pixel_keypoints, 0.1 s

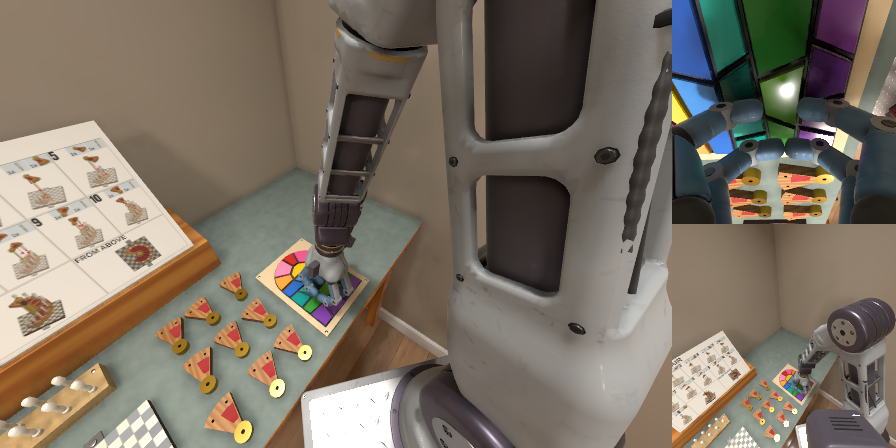R -32 169 545, -12 80 58, 78 44 -45, 26, tips 18 -24 132, 18 18 132, -18 8 128, -18 -8 128. Base. Head -12 44. Camera 1322, 0 -72 -70

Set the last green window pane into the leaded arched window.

R489540480476587485493604481t500498500i500504500m500509501r500491501 B500500500 E500500
